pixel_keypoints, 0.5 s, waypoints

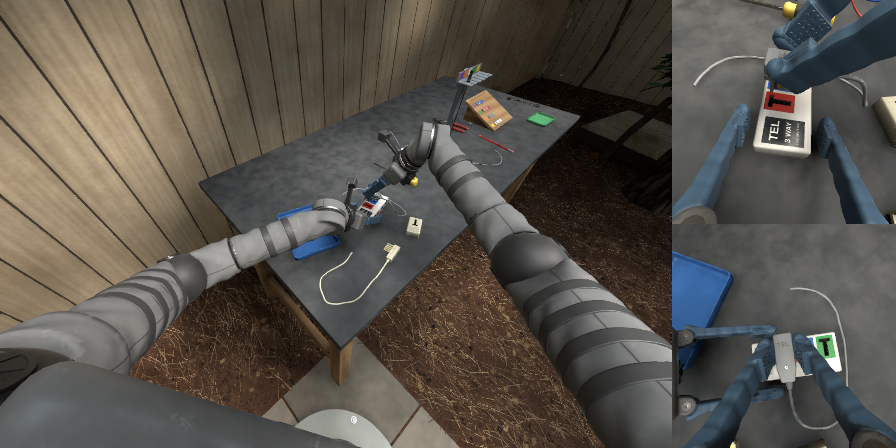R 110 -105 814, -45 34 83, 56 -61 56, 20. L 95 -36 849, 46 -8 89, 82 42 -39, 78. Camera 625, 0 -67 -74

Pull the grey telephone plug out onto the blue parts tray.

R558416492533449500535443486 L507481459538489461510468467
